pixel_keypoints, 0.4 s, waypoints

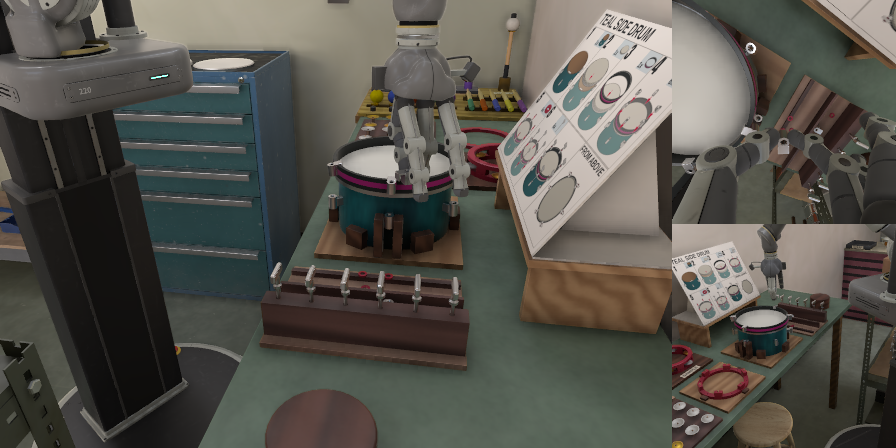R 116 -88 762, 1 91 40, 27 39 -88, 8, tips 0 -18 176, 30 101 173, 0 14 178, -30 101 173. Base. Camera 468, -2 -88 -47

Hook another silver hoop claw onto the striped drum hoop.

R619275539609388533606392544t500505498i500501500m500493497r500500500 B500500500
